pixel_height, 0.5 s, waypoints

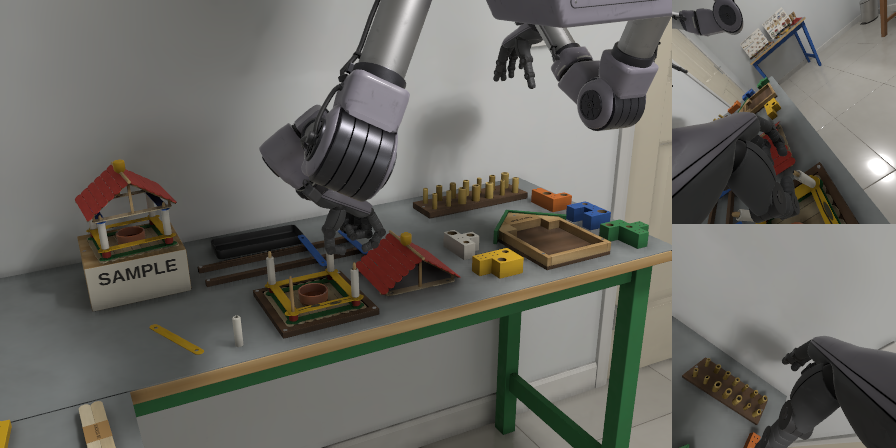R 394 311 1614, 0 100 0, -39 0 92, 96, tips 15 -12 123, 26 105 124, 5 106 125, -16 106 122, -40 102 103. L 6 512 1139, 0 100 0, -92 0 -39, 15, tips 16 -25 108, 23 -67 110, 5 -44 74, -11 -40 66, -27 -38 59. Base. Camera 628, -2 37 93, 100 5 0

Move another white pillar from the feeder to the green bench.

R514079317500500500500 L355276069500500500501t500500500i500500500m500500499r500500499l500500500 B500500500
